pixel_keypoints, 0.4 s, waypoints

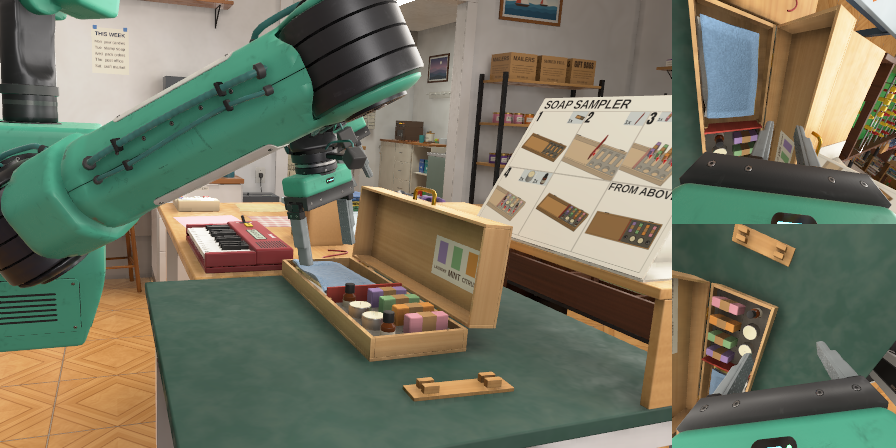R -13 35 920, 13 96 26, -63 28 -73, 93. L 51 -101 1260, 43 84 32, 83 -51 22, 30. Base. Camera 379, 5 -98 -17

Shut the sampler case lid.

R480418406507525426466564384 L524346474560411476541429477 B500500500
